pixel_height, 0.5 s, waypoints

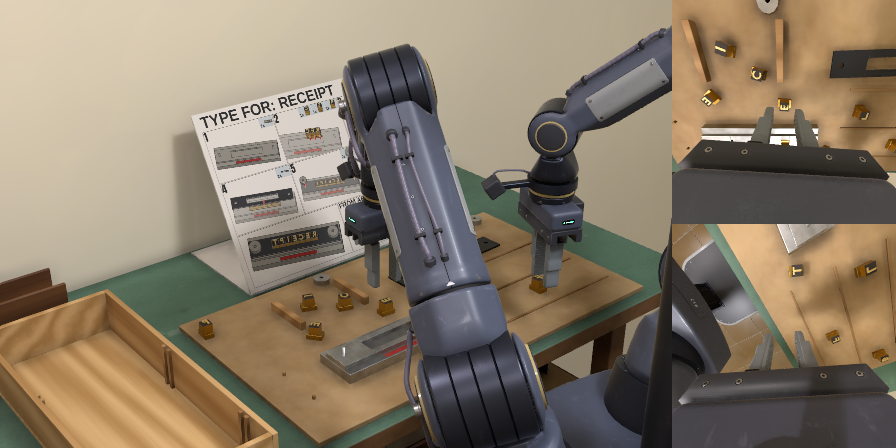R 290 705 1292, 0 100 0, -25 0 97, 29. L 58 729 1337, 0 100 0, 85 0 53, 28. Base. Camera 803, -1 43 90, 100 2 0

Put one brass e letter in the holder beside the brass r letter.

R544272098 L384295038 B500500500
